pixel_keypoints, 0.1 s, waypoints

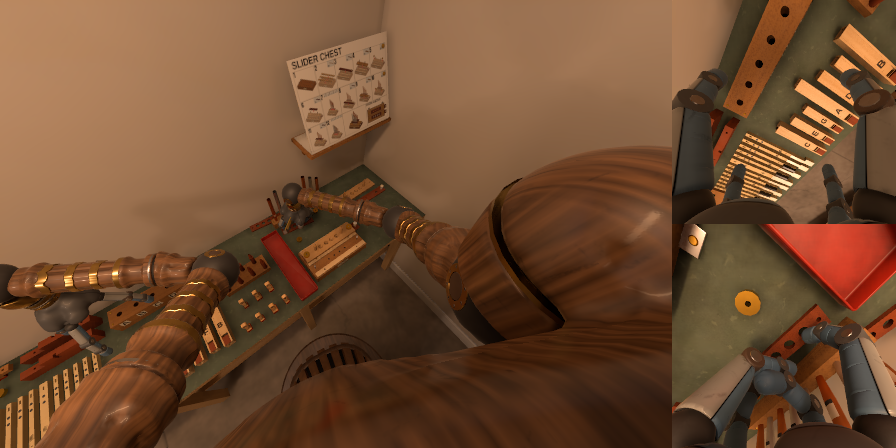R -194 -6 1115, -10 39 91, -48 -83 30, 0, tips 0 11 161, 48 0 179, 0 -23 116, -47 0 179. L -703 281 695, 0 56 83, 91 -35 24, 195, tips 0 110 179, 110 0 179, 0 -110 179, -110 0 179. Base. Head -25 56. Camera 1715, 0 -55 -83

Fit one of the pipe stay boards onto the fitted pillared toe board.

R459482503461500503459495503t500508493i500500500m500497497r500500500 L236618500 B500500499 E501500
